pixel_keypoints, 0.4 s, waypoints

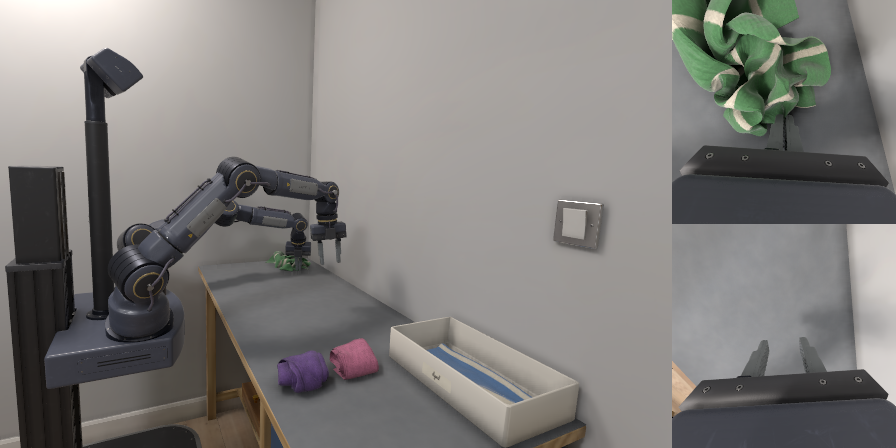R -19 118 1270, 7 98 16, 97 -10 20, 44. L -170 196 1753, -4 91 41, 100 3 3, 2. Base. Camera 1231, 4 -99 -14

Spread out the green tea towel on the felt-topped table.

R491498499485552500501550499 L462526499463561499460561499 B500500500
